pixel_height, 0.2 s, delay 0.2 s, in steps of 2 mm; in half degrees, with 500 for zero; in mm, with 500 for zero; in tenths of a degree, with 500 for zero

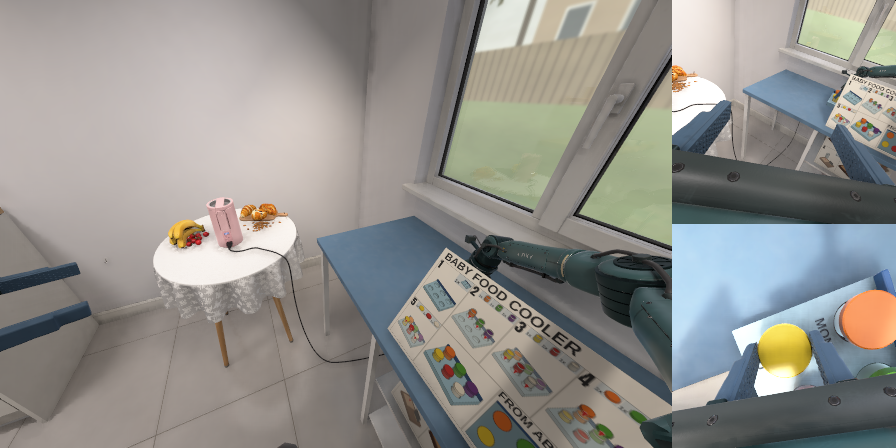R 413 555 548, -10 94 32, 97 1 26, 55. L -388 251 233, 64 18 75, 76 1 -65, 110. Base. Camera 1386, 0 51 86, 100 0 0

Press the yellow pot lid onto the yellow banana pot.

R456285407499500500491 L073287567500500500500 B500500500
